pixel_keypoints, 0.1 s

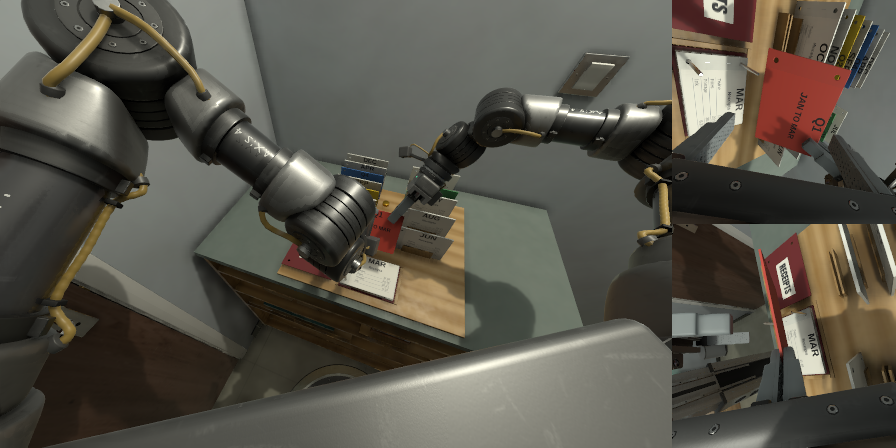R 143 -17 556, -58 72 39, 28 -28 92, 2. L 70 28 519, 37 -4 93, 24 -96 -13, 110. Base. Camera 611, 0 -63 -78

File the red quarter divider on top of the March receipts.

R602439502566498478565497468 L514526508
